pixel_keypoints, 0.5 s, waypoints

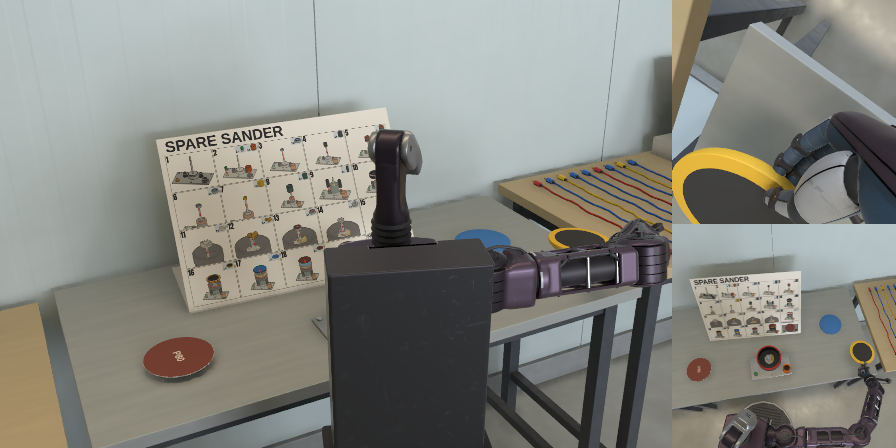R 620 63 1864, -25 -31 92, 6 94 33, 2, tips 13 36 104, 19 51 104, 5 49 105, -8 36 47, -18 35 43. Base. Camera 952, -4 -91 -42

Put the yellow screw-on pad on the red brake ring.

R790530486760500488759508486t501517493i499494498m499491496r500500500l500500500 B500500500
